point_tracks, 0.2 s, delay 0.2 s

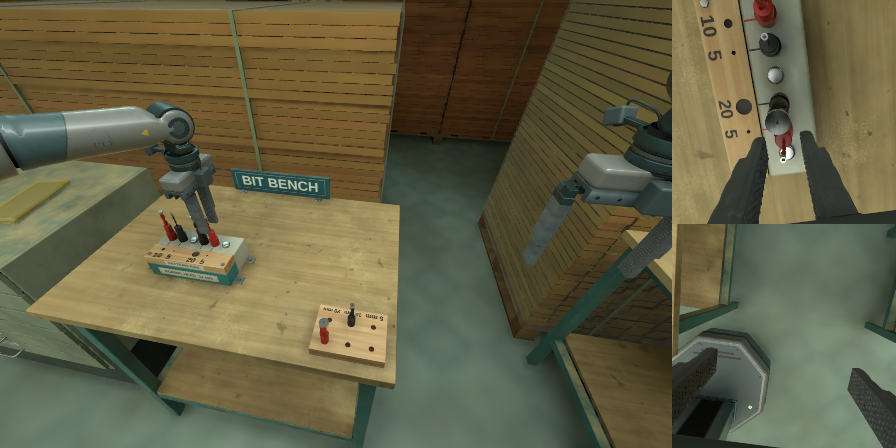R 377 58 434, 0 77 64, 98 11 -14, 128. L -328 -1 719, 0 77 64, 18 -63 76, 32. Base. Camera 602, 0 -77 -64
0: (630.1, 196.0, 0.357)
1: (526.6, 254.3, 0.444)
2: (632.1, 266.9, 0.424)
10: (191.9, 182.5, 0.643)
11: (212.5, 216.5, 0.739)
12: (201.7, 229.3, 0.700)
base: (0.000, 0.000, 0.000)

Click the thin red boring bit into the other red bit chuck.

0: (630.5, 196.2, 0.357)
1: (526.9, 254.3, 0.444)
2: (632.4, 267.0, 0.424)
10: (171.7, 150.6, 0.567)
11: (206.5, 184.2, 0.694)
12: (173.4, 217.1, 0.593)
